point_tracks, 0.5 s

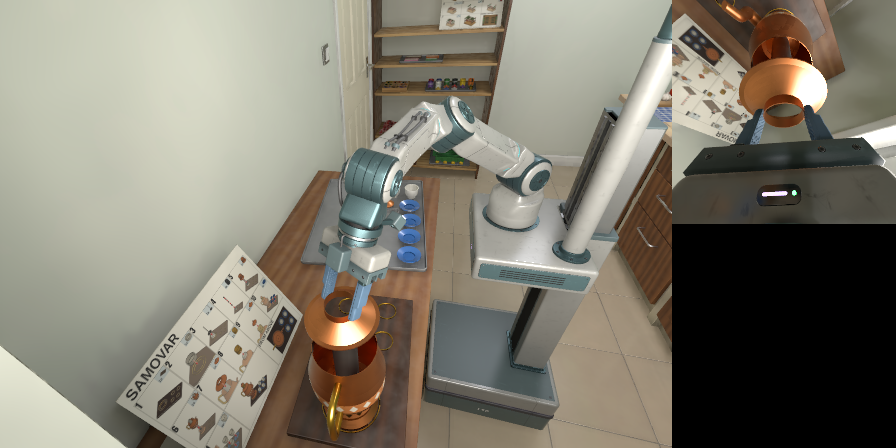R 9 133 566, -20 91 37, 68 40 -61, 57. Camera 827, -8 -79 -61
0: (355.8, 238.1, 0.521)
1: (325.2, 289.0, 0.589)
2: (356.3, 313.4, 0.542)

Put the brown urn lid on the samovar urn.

0: (355.5, 244.3, 0.529)
1: (326.9, 295.5, 0.593)
2: (353.9, 316.9, 0.552)
